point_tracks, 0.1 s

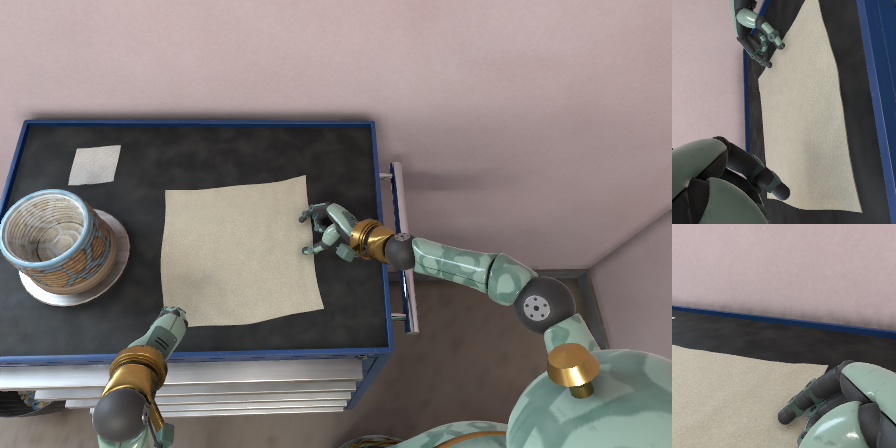R -53 17 885, -76 37 54, -14 -90 42, 32, tips 14 9 105, 13 70 106, 5 36 62. L -265 156 736, -53 6 85, -54 74 -39, 33, tips 13 -8 104, 13 -70 106, 5 -36 62. Camera 1774, 5 -44 -90
0: (358.4, 206.4, 0.821)
1: (306.9, 246.2, 0.874)
2: (303.5, 219.8, 0.896)
3: (0.014, 0.009, 0.105)
4: (0.013, 0.070, 0.106)
5: (0.005, 0.036, 0.062)
10: (175.9, 339.8, 0.635)
11: (142.5, 343.8, 0.726)
12: (167.1, 314.3, 0.747)
13: (0.013, -0.008, 0.104)
14: (0.013, -0.070, 0.106)
15: (0.005, -0.036, 0.062)

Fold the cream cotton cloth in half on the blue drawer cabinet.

0: (357.6, 207.0, 0.822)
1: (305.9, 244.0, 0.877)
2: (303.3, 223.0, 0.895)
3: (0.013, 0.018, 0.104)
4: (0.013, 0.063, 0.105)
5: (0.005, 0.036, 0.060)
10: (175.5, 340.0, 0.634)
11: (142.1, 344.1, 0.726)
12: (166.8, 314.5, 0.747)
14: (0.013, -0.071, 0.106)
